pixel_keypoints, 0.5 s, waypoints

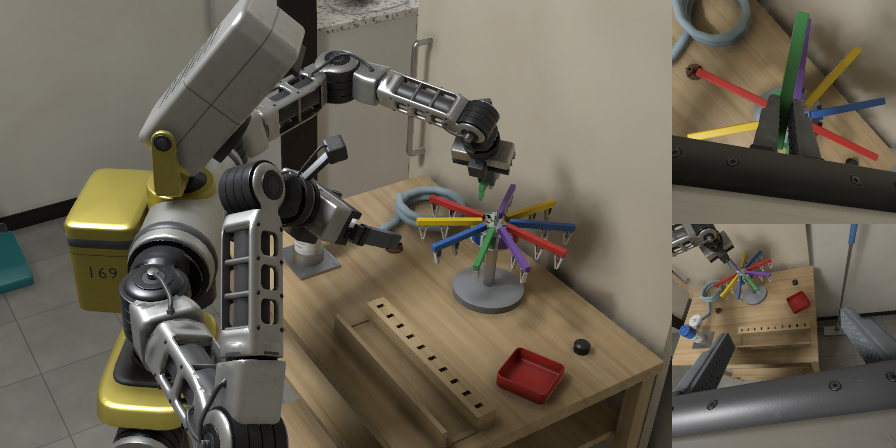R 33 -8 1256, 62 15 77, 64 47 -61, 110. L 300 -92 1880, 22 44 87, 91 24 -35, 11. Base. Camera 1236, 1 -83 -55

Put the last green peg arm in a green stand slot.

R465467500 L666383521654425526646427518 B500500500
